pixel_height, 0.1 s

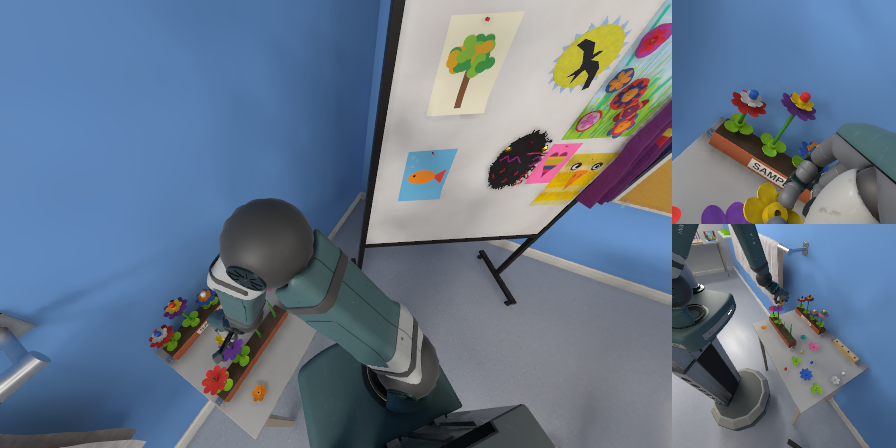R -332 726 203, -10 98 -17, -85 0 53, 4, tips 18 33 107, 19 59 108, 7 44 67. Base. Camera 962, 0 74 67, 100 0 0

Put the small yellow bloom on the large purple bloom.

R225338233502494494496t500503498i500497498m500500500 B500500500
